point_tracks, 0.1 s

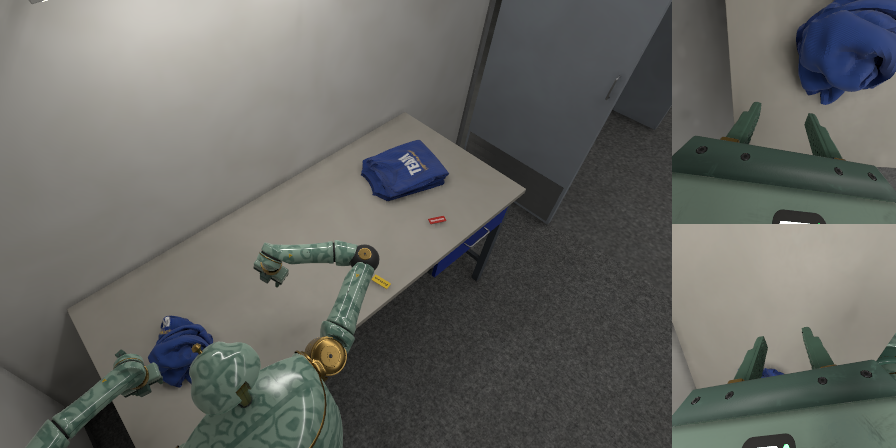R -231 196 1566, -15 47 87, 86 49 -12, 50. L -586 507 1385, -11 51 85, 86 -38 34, 62. Base. Camera 2342, -3 -63 -77
0: (270.3, 265.5, 1.461)
1: (261.4, 273.6, 1.570)
2: (278.0, 283.6, 1.561)
10: (136.9, 377.1, 1.282)
11: (160.5, 378.6, 1.398)
12: (134.1, 391.9, 1.371)
base: (0.000, 0.000, 0.000)

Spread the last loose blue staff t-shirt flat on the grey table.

0: (270.4, 265.5, 1.461)
1: (261.4, 273.5, 1.570)
2: (278.0, 283.6, 1.562)
10: (149.8, 374.4, 1.306)
11: (171.9, 375.5, 1.423)
12: (146.6, 389.4, 1.395)
